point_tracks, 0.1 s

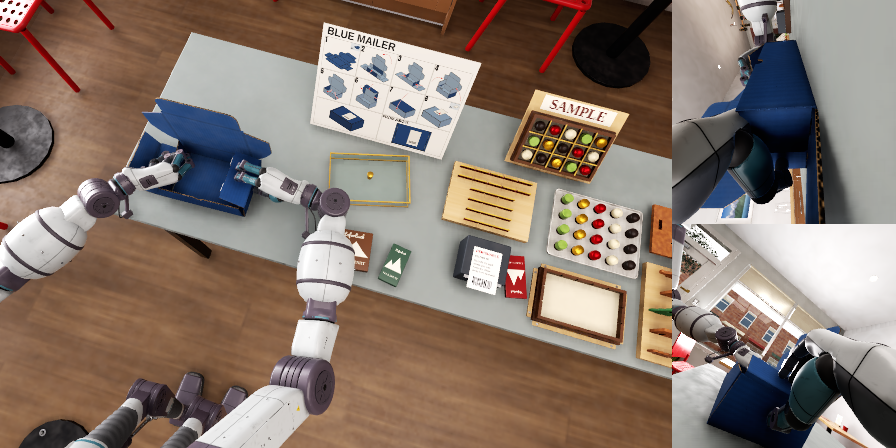R -244 -118 1124, -78 -17 60, -48 -45 -75, 54, tips 21 11 154, 29 85 155, 6 86 154. L -455 -210 1192, 21 -73 65, -96 -4 27, 0, tips 25 -50 133, 31 -68 136, 8 -56 78. Base. Camera 1936, 2 -29 -96
0: (276.7, 185.4, 1.052)
1: (254.8, 187.1, 1.152)
2: (237.5, 172.9, 1.096)
3: (0.021, 0.011, 0.154)
4: (0.029, 0.085, 0.155)
5: (0.006, 0.086, 0.154)
10: (158.5, 178.0, 1.114)
11: (175.9, 150.9, 1.195)
12: (181.8, 150.8, 1.190)
13: (0.025, -0.050, 0.133)
14: (0.031, -0.068, 0.136)
15: (0.008, -0.056, 0.078)
base: (0.000, 0.000, 0.000)

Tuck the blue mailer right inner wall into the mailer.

0: (276.1, 184.8, 1.055)
1: (254.7, 186.7, 1.154)
2: (238.8, 174.1, 1.106)
3: (0.022, 0.016, 0.153)
4: (0.029, 0.080, 0.154)
5: (0.006, 0.082, 0.154)
10: (161.0, 179.7, 1.124)
11: (177.8, 151.5, 1.201)
12: (183.6, 151.5, 1.195)
13: (0.027, -0.064, 0.125)
14: (0.030, -0.054, 0.127)
15: (0.008, -0.056, 0.079)
